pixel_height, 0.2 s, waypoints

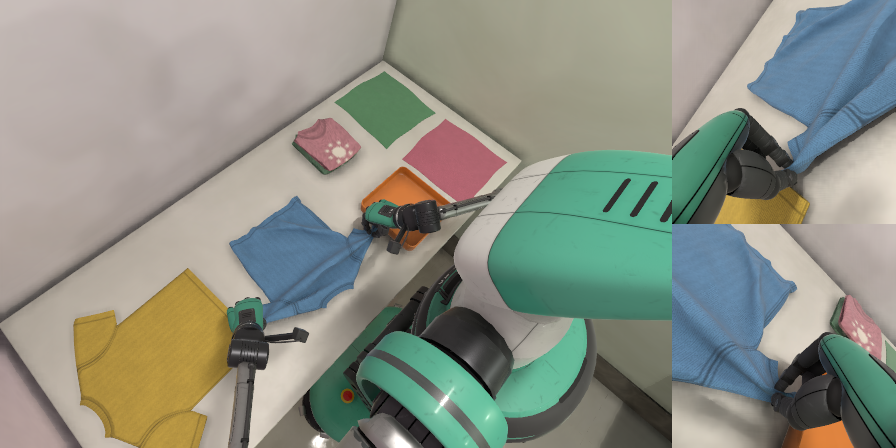R 192 951 478, 1 100 0, -79 1 61, 0, tips 15 39 123, 17 54 124, 7 45 63, -10 43 56, -22 42 51. L -95 953 226, 1 100 0, 24 0 -97, 0, tips 13 -38 125, 16 -52 126, 6 -45 62, -10 -43 56, -22 -42 51. Base. Camera 992, 9 88 46, 100 -10 0

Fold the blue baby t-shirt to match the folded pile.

R369231037500499500500t503517493i502484493m500500500r500500500l500500500 L256321035t504475490i505522491m500500500r500501501l500500500 B500500500
